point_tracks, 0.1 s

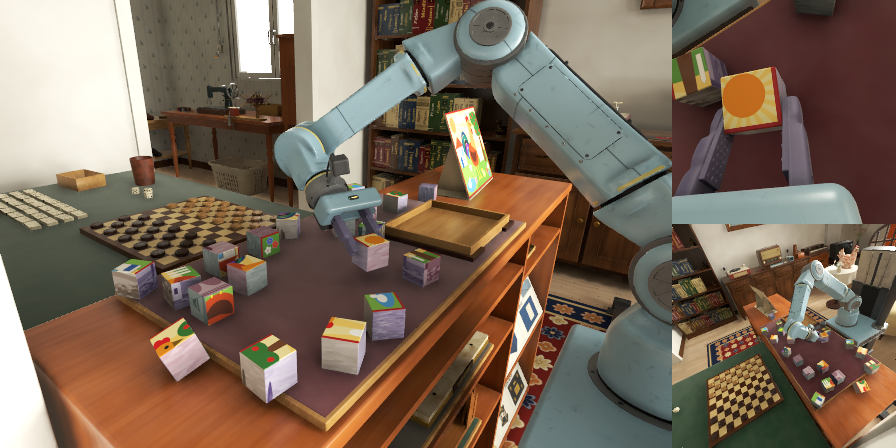R 28 32 618, 42 81 -42, -85 18 -50, 39. Base. Camera 309, 0 -94 -34
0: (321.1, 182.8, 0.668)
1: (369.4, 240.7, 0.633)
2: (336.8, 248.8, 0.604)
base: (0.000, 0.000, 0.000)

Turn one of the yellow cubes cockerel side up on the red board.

0: (321.1, 183.3, 0.669)
1: (366.8, 241.9, 0.631)
2: (339.6, 248.7, 0.606)
